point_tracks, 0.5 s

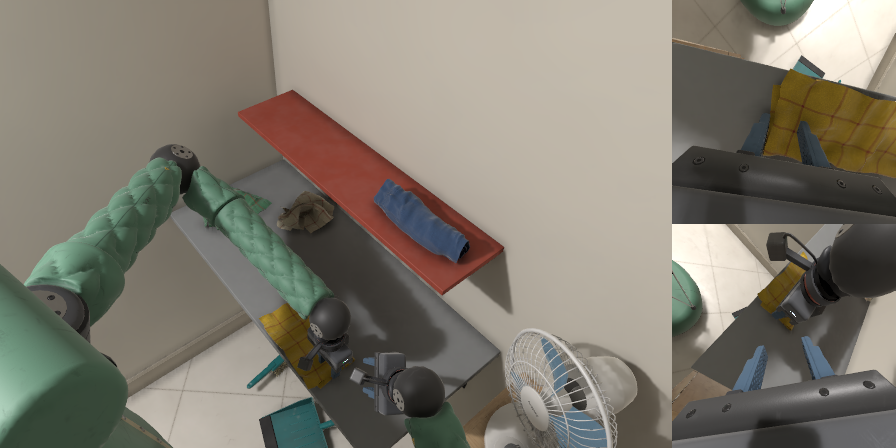R 71 318 1087, -35 13 93, 2 -99 15, 49. L -16 341 1247, -2 68 73, -62 -59 53, 39. Base. Camera 1164, 0 -69 -72
0: (394.7, 383.5, 0.976)
1: (368.5, 391.6, 1.082)
2: (368.7, 357.8, 1.093)
10: (328.8, 339.0, 1.159)
11: (320.8, 355.8, 1.263)
12: (335.9, 373.8, 1.232)
base: (0.000, 0.000, 0.000)

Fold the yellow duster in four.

0: (394.5, 383.4, 0.976)
1: (368.3, 391.5, 1.082)
2: (368.6, 357.7, 1.093)
10: (329.0, 342.1, 1.161)
11: (320.9, 358.4, 1.265)
12: (336.0, 376.4, 1.234)
